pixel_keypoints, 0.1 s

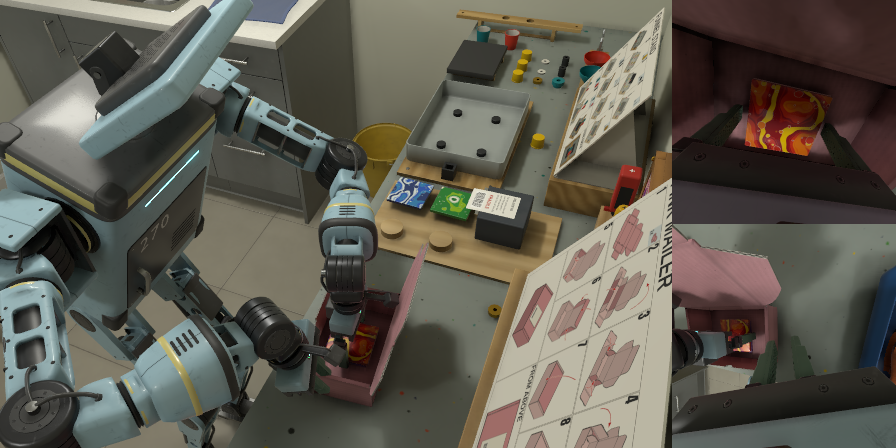R -23 267 1038, 39 55 73, -8 82 -57, 20. L 33 242 1269, 7 72 69, -30 68 -67, 110. Base. Camera 1085, -7 -71 -70

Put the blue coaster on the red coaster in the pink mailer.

R455688500 L511603485505697485522623486
